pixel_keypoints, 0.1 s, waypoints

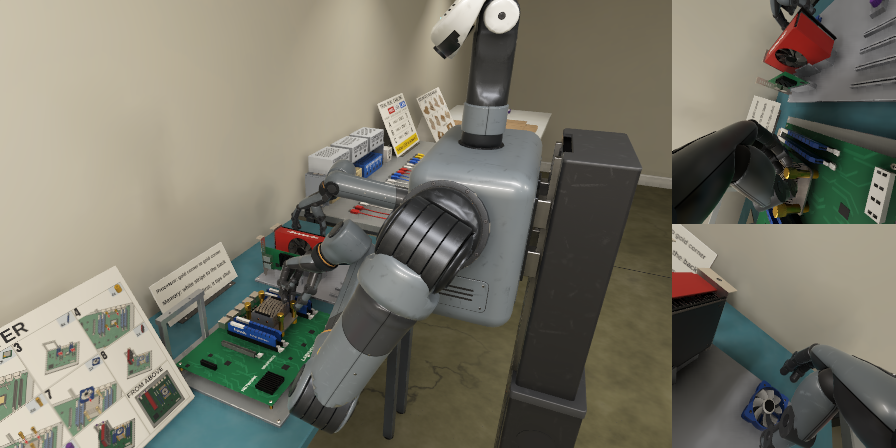R -83 16 1481, 0 91 42, -89 -19 41, 76, tips 17 0 123, 28 93 125, 6 93 125, -13 41 67. L -98 177 1084, -36 92 15, 62 36 -70, 18, tips 17 -30 123, 25 -64 124, 6 -64 125, -13 -40 66. Base. Camera 702, 0 -90 -43

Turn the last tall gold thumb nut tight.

R472453500485510501461502499t500500501i500500500m500500500 L476544504462618507455610500t500495500i499506501m500508500r500499499 B500500500
